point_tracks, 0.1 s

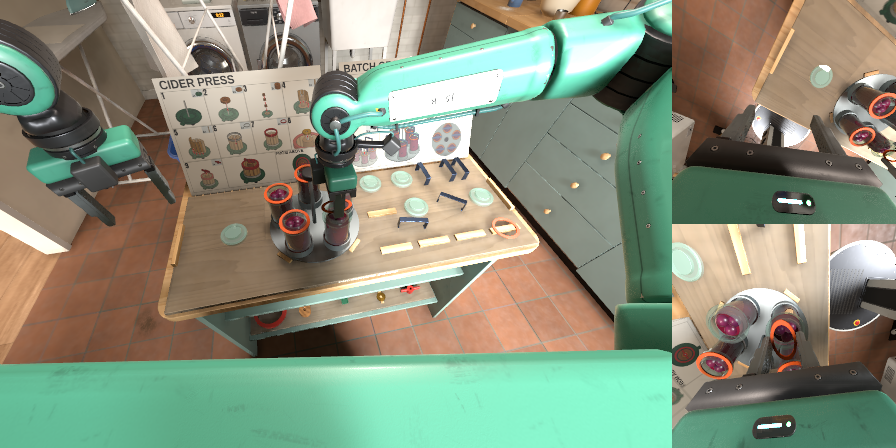R 1 -42 518, 0 60 80, 20 78 -59, 36. L -328 -30 413, 0 60 80, 85 -42 32, 82. Camera 540, 0 -60 -80
0: (335.4, 156.0, 0.423)
1: (332.8, 193.5, 0.535)
2: (338.4, 213.1, 0.502)
10: (78.9, 143.1, 0.318)
11: (170.7, 193.5, 0.430)
12: (102.8, 217.7, 0.397)

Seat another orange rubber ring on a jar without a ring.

0: (336.5, 158.0, 0.427)
1: (333.5, 194.8, 0.539)
2: (338.9, 214.1, 0.507)
10: (79.1, 143.1, 0.318)
11: (171.0, 193.5, 0.429)
12: (103.0, 217.6, 0.397)
